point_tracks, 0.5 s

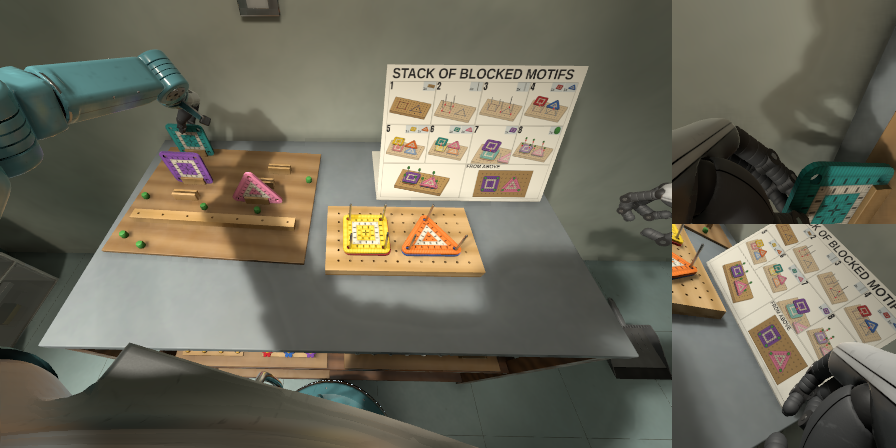R 552 6 484, -7 48 87, -50 -77 39, 9, tips 18 30 107, 18 64 107, 7 43 74. L -402 -261 692, -50 47 73, -7 82 -57, 7, tips 15 -34 124, 24 -54 125, 7 -58 125. Base. Head 14 55. Camera 521, 0 -57 -82
0: (719.0, 187.2, 0.379)
1: (639.2, 232.4, 0.478)
2: (624.3, 220.1, 0.490)
3: (0.018, 0.030, 0.107)
4: (0.018, 0.064, 0.107)
5: (0.007, 0.043, 0.074)
10: (187.9, 86.5, 0.605)
11: (181.7, 128.0, 0.684)
12: (185.8, 122.0, 0.699)
13: (0.015, -0.034, 0.124)
14: (0.024, -0.054, 0.125)
15: (0.007, -0.058, 0.125)
base: (0.000, 0.000, 0.000)
head: (0.244, 0.960)

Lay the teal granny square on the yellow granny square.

0: (719.0, 187.1, 0.379)
1: (639.1, 232.3, 0.478)
2: (624.2, 220.0, 0.490)
3: (0.018, 0.029, 0.107)
5: (0.007, 0.044, 0.073)
10: (187.9, 86.5, 0.604)
11: (182.2, 127.2, 0.686)
12: (185.3, 122.7, 0.697)
13: (0.017, -0.053, 0.118)
14: (0.022, -0.045, 0.121)
15: (0.006, -0.049, 0.121)
head: (0.243, 0.960)
